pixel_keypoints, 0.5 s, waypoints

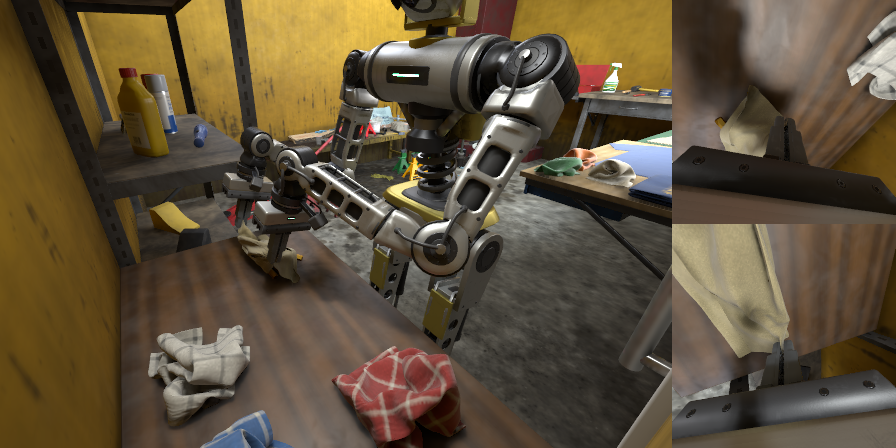R -244 -5 819, -28 90 34, -78 0 -63, 3. L -130 68 675, -28 85 43, -77 7 -63, 3. Base. Camera 1269, -2 -89 -46

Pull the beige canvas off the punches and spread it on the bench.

R411427491403494486397494492 L445469488429545489436544484 B500500500
